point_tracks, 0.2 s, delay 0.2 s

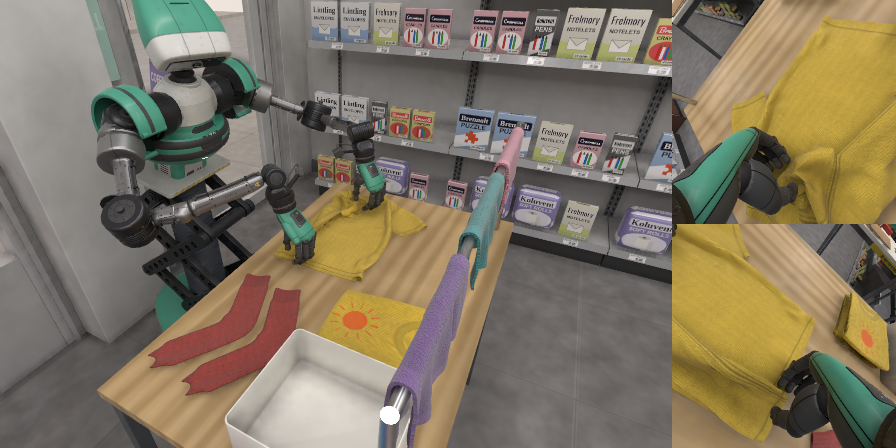R -108 70 1058, -28 71 65, 84 51 -19, 27, tips 14 26 124, 21 68 126, 4 68 126, -12 69 122, -28 71 109. L 80 -69 1257, -25 63 74, -65 -67 35, 28, tips 15 -25 124, 21 -68 125, 4 -69 125, -13 -69 121, -27 -71 109. Base. Camera 666, -2 -84 -55
0: (304.9, 217.2, 0.980)
1: (287.0, 244.9, 1.062)
2: (301.6, 254.3, 1.053)
3: (0.014, 0.026, 0.124)
4: (0.021, 0.068, 0.126)
5: (0.004, 0.068, 0.126)
6: (-0.012, 0.069, 0.122)
7: (-0.028, 0.071, 0.109)
10: (372.6, 173.6, 1.169)
11: (355.2, 196.0, 1.265)
12: (365.5, 206.0, 1.249)
13: (0.015, -0.025, 0.124)
14: (0.021, -0.068, 0.125)
15: (0.004, -0.069, 0.125)
16: (-0.013, -0.069, 0.121)
17: (-0.027, -0.071, 0.109)
base: (0.000, 0.000, 0.000)

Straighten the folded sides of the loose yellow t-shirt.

0: (305.1, 214.3, 0.976)
1: (286.6, 242.4, 1.058)
2: (302.7, 252.5, 1.048)
3: (0.015, 0.023, 0.124)
4: (0.021, 0.071, 0.126)
5: (0.004, 0.070, 0.126)
6: (-0.012, 0.070, 0.122)
7: (-0.027, 0.073, 0.109)
10: (372.8, 171.1, 1.164)
11: (355.0, 193.5, 1.261)
12: (366.4, 204.5, 1.242)
13: (0.015, -0.023, 0.124)
14: (0.021, -0.071, 0.125)
15: (0.004, -0.071, 0.125)
16: (-0.013, -0.072, 0.121)
17: (-0.027, -0.073, 0.109)
